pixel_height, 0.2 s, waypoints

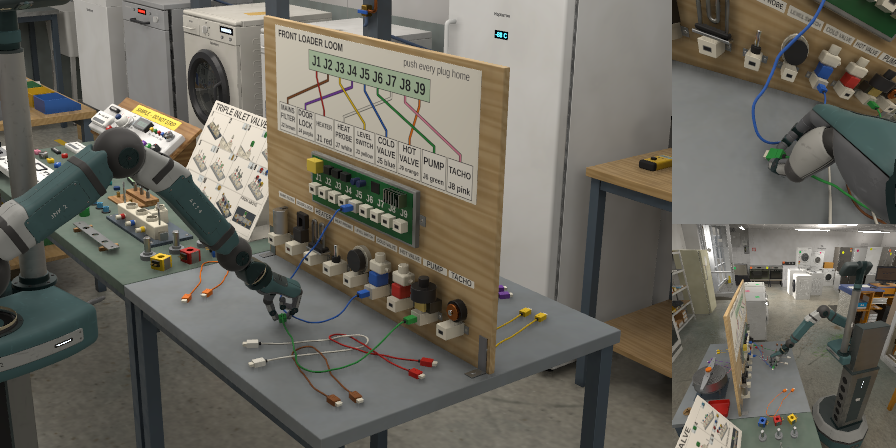R -126 967 2135, -7 94 33, 98 0 20, 6, tips 15 31 124, 16 59 125, 7 44 64. Base. Camera 995, 0 33 94, 100 1 0

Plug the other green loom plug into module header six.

R279313035501500500494t501516495i503485494m500501499 B500500500
